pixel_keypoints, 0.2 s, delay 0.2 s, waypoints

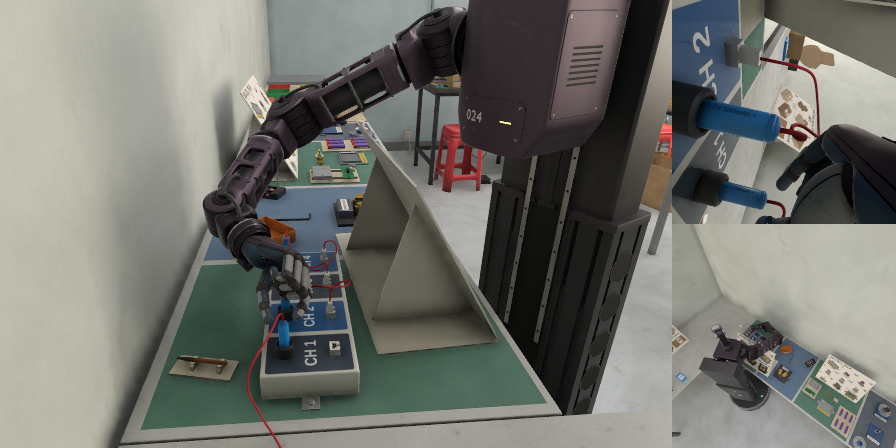R -69 119 615, 2 81 -59, 98 -14 -15, 15, tips 13 19 104, 12 58 105, 6 37 63, -8 34 55, -18 33 50. Base. Camera 460, 0 -91 -41

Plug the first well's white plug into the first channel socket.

R451479507437588509458583510t499501500i500500500m500500500r500500499l500500499 B500500499
